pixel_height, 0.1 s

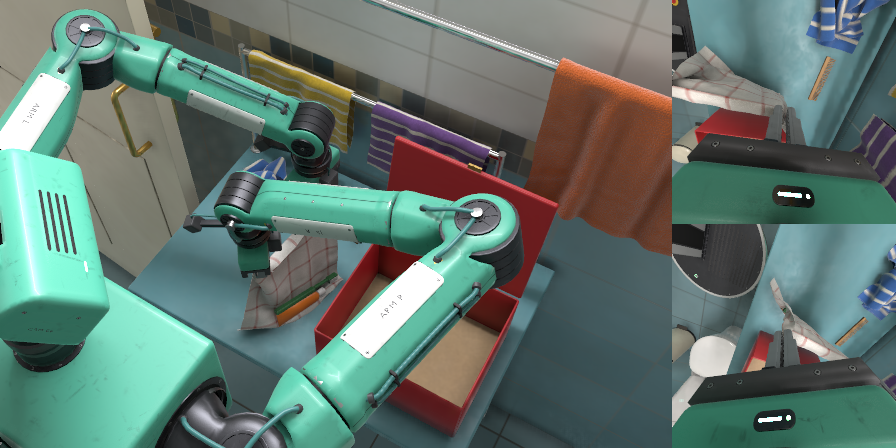R -148 1113 684, 3 100 4, -11 -4 99, 2. L -57 1122 825, -1 100 0, 53 1 85, 7. Base. Camera 1328, -1 82 57, 100 1 0

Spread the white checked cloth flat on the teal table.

R261265224499501501502 L314201218500500500499 B500500500
